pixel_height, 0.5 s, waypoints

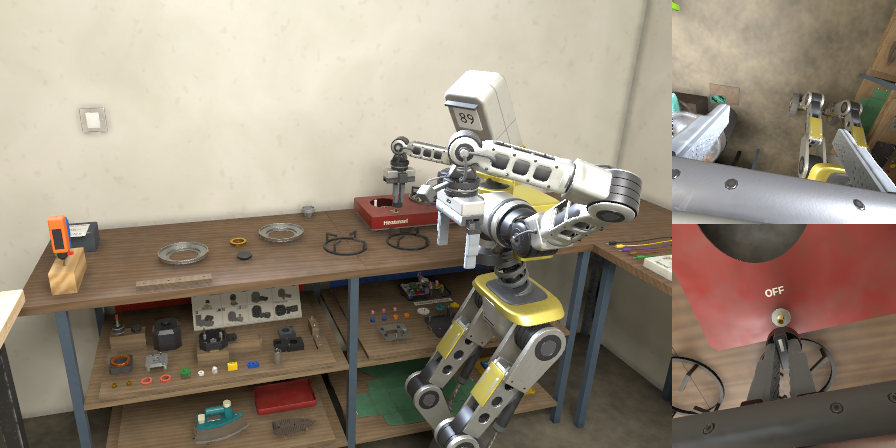R 241 663 2023, 0 100 0, 97 0 26, 11. L 244 445 1034, 0 100 0, -26 0 97, 110. Base. Camera 789, 0 35 94, 100 -1 0

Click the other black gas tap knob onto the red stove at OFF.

R396199121501501500490 L455249344 B500500500
